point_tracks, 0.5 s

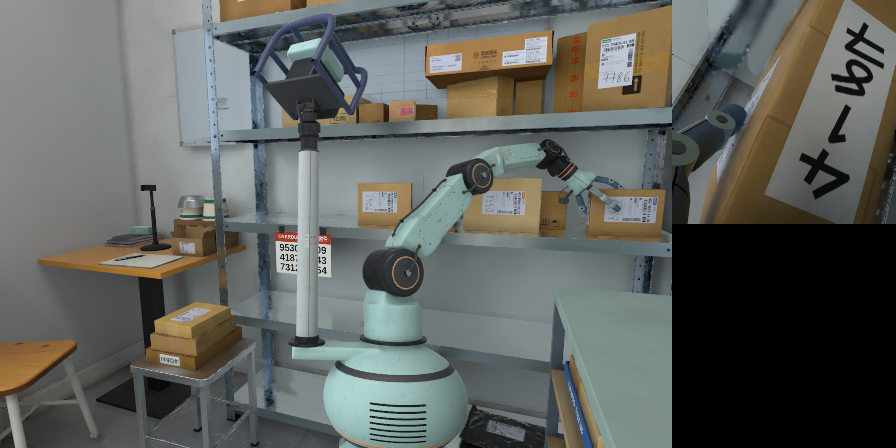R 864 -61 1295, 73 66 -18, 36 -15 92, 91, tips 0 -37 154, 54 32 150, -53 31 150. Base. Camera 1169, -2 -99 -15
0: (577.7, 179.3, 1.317)
1: (614.3, 205.6, 1.244)
2: (605.2, 202.0, 1.347)
3: (0.000, -0.037, 0.154)
4: (0.054, 0.032, 0.150)
5: (-0.053, 0.031, 0.150)
base: (0.000, 0.000, 0.000)

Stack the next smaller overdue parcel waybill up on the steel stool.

0: (577.7, 179.3, 1.317)
1: (613.5, 205.3, 1.252)
2: (605.9, 202.2, 1.338)
3: (0.000, -0.006, 0.145)
4: (0.047, 0.027, 0.149)
5: (-0.047, 0.026, 0.149)
